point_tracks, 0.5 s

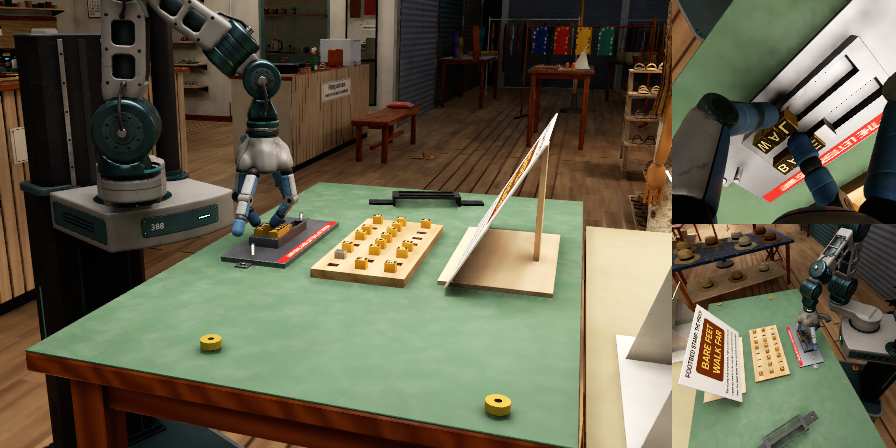R -134 -10 1343, 0 96 27, 94 9 -32, 19, tips 0 -20 158, 119 0 142, 0 18 157, -116 0 145. Base. Camera 400, 0 -96 -27
0: (262.7, 155.4, 1.311)
1: (255.3, 216.8, 1.349)
2: (273.9, 218.5, 1.336)
3: (0.000, -0.020, 0.158)
4: (0.119, 0.000, 0.142)
5: (0.000, 0.018, 0.157)
6: (-0.116, 0.000, 0.145)
base: (0.000, 0.000, 0.000)

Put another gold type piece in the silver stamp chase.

0: (274.2, 145.7, 1.293)
1: (263.9, 208.0, 1.332)
2: (287.6, 210.0, 1.317)
3: (0.000, -0.024, 0.158)
4: (0.124, 0.000, 0.138)
5: (0.000, 0.024, 0.157)
6: (-0.123, 0.000, 0.139)
